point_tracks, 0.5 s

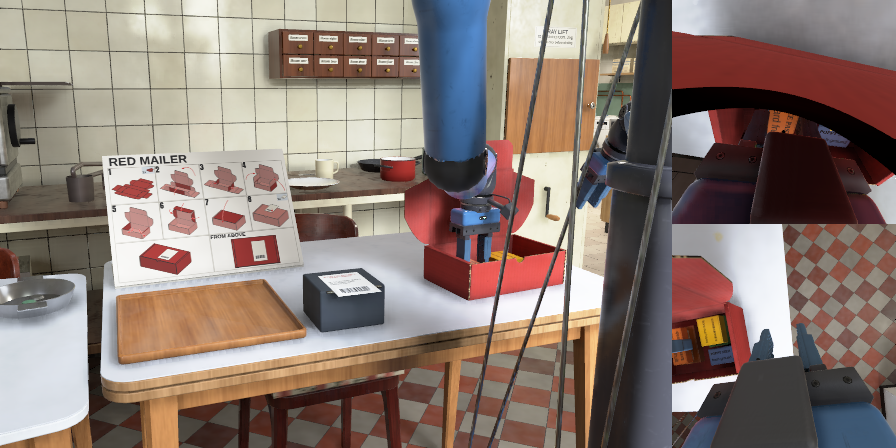R 564 -52 1355, -21 73 65, 91 -9 40, 36. L 291 88 1280, 0 98 21, 91 -9 41, 39. Base. Camera 1165, 0 -98 -22
0: (612.8, 157.1, 1.276)
1: (576.2, 200.7, 1.343)
2: (594.5, 198.8, 1.366)
10: (474.7, 208.8, 1.254)
11: (483.3, 262.6, 1.292)
12: (460.5, 265.9, 1.267)
base: (0.000, 0.000, 0.000)

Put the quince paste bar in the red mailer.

0: (612.9, 157.1, 1.276)
1: (582.2, 200.1, 1.350)
2: (588.8, 199.4, 1.358)
10: (474.7, 211.6, 1.254)
11: (485.3, 265.0, 1.294)
12: (458.6, 268.9, 1.266)
